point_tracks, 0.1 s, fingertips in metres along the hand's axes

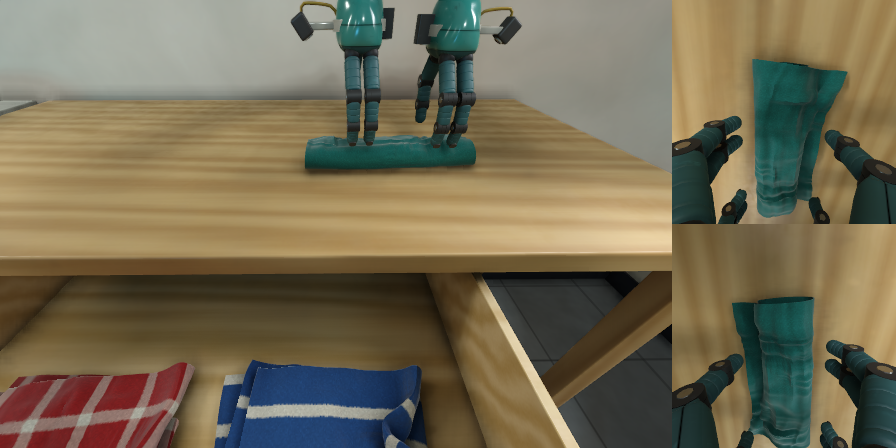R 148 -155 415, 0 79 61, 6 61 -79, 91, tips 0 -54 146, 12 54 147, -12 54 147. L 30 -156 408, 1 79 61, -6 -61 79, 92, tips 0 54 146, 12 -54 147, -12 -54 147. Base. Head 0 38. Camera 970, 0 -79 -61
0: (451.9, 25.3, 0.342)
1: (419.9, 112.0, 0.459)
2: (445.2, 134.7, 0.371)
3 thumb: (0.000, -0.054, 0.146)
4 index: (0.012, 0.054, 0.147)
5 middle: (-0.012, 0.054, 0.147)
10: (358.1, 20.0, 0.334)
11: (351.0, 109.1, 0.452)
12: (360.1, 132.3, 0.364)
13 thumb: (0.000, 0.054, 0.146)
14 index: (0.012, -0.054, 0.147)
15 middle: (-0.012, -0.054, 0.147)
base: (0.000, 0.000, 0.000)
head: (0.001, 0.661)

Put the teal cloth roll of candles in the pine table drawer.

0: (442.8, 48.4, 0.362)
1: (414.1, 125.8, 0.479)
2: (437.1, 150.7, 0.391)
3 thumb: (0.000, -0.057, 0.146)
4 index: (0.012, 0.056, 0.147)
5 middle: (-0.012, 0.056, 0.147)
10: (353.7, 48.5, 0.355)
11: (347.5, 126.2, 0.475)
12: (356.5, 153.2, 0.383)
13 thumb: (0.000, 0.058, 0.146)
14 index: (0.012, -0.055, 0.147)
15 middle: (-0.012, -0.055, 0.146)
